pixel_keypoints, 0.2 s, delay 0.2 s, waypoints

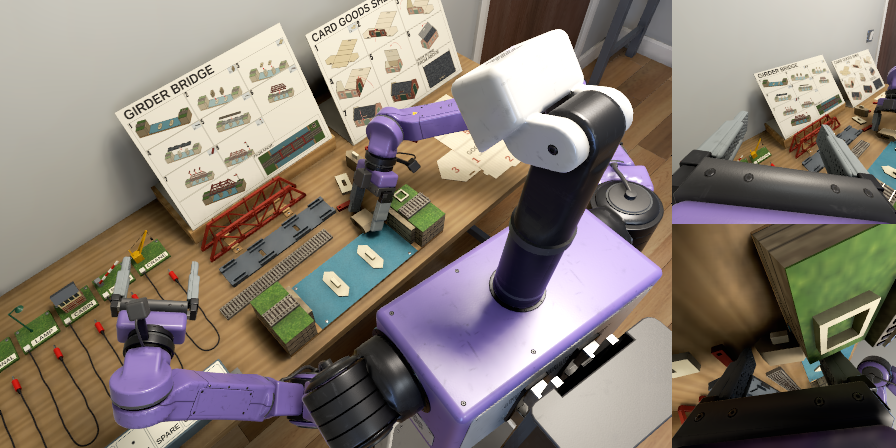R 68 -19 1163, -20 87 45, 51 48 -71, 82. L -285 75 823, -11 -74 66, 96 9 27, 94. Base. Camera 964, -9 -58 -81

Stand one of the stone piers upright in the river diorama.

R541415501519475492538498509 L316664500 B500500500
